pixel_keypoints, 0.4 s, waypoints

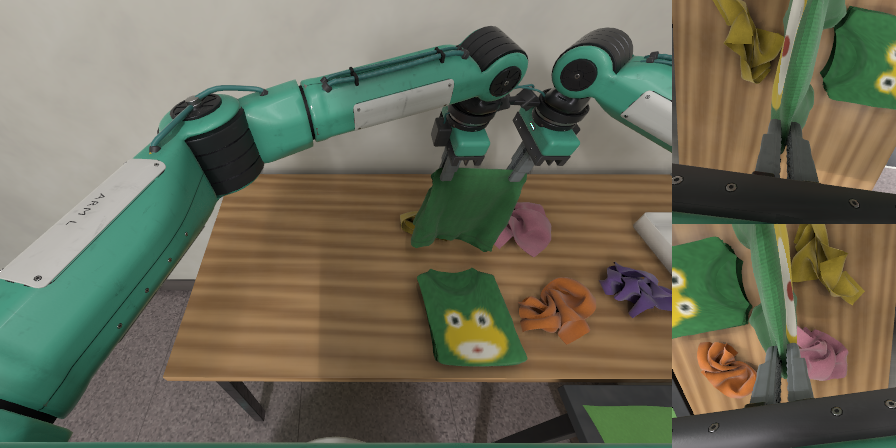R 335 -97 599, -2 56 83, -2 -83 56, 7. L 206 -98 600, 2 54 84, 2 84 -54, 7. Base. Head 0 49. Camera 1431, 0 -66 -75

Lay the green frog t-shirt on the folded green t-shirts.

R703369553671450543666431546 L622369553605446548603433542
